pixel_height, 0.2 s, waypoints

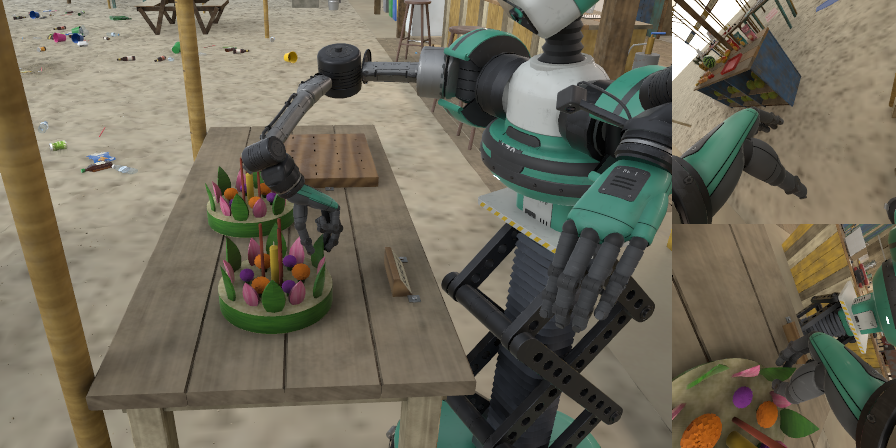R -34 552 993, 9 96 -26, 83 7 55, 20, tips 15 29 124, 24 65 126, 7 64 125, -10 39 63, -22 39 58. L 259 331 507, 1 100 0, 73 0 69, 96, tips 15 12 123, 21 -106 124, 4 -106 125, -13 -107 122, -28 -104 102. Base. Camera 612, 0 45 89, 100 0 0

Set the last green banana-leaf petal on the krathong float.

R318231087500505500501t500500500i500500500m499500500r500500501l501500501 L580286281 B500500500
